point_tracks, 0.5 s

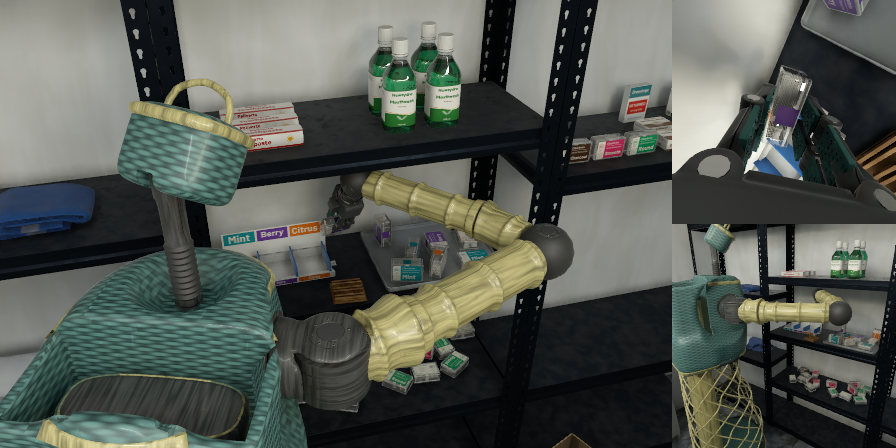R 8 -15 1753, -19 40 89, 35 88 -32, 32. Base. Camera 1046, -3 -85 -52
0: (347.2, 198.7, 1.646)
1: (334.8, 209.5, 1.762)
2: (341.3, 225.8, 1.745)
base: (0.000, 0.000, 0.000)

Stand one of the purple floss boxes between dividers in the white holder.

0: (291.6, 206.5, 1.634)
1: (288.0, 223.8, 1.746)
2: (292.0, 238.4, 1.722)
